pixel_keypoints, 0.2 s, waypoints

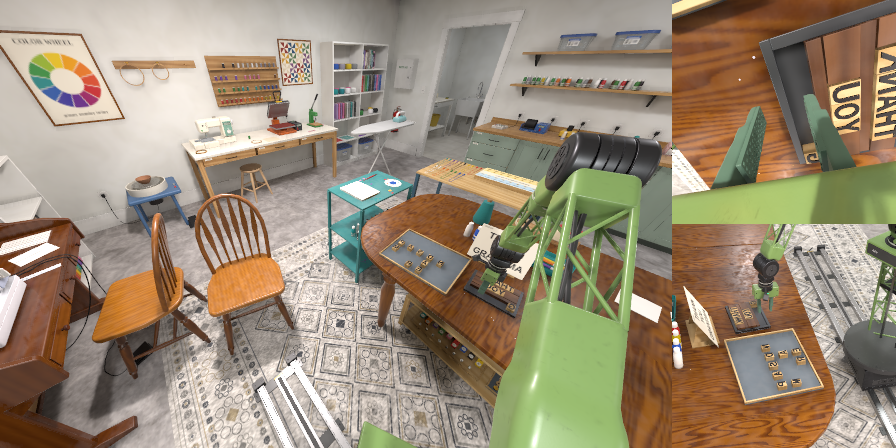R 652 290 996, 0 81 59, 71 -41 56, 43. Base. Camera 879, 0 -81 -59

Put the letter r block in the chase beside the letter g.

R628552552616586549622575548 B500500500
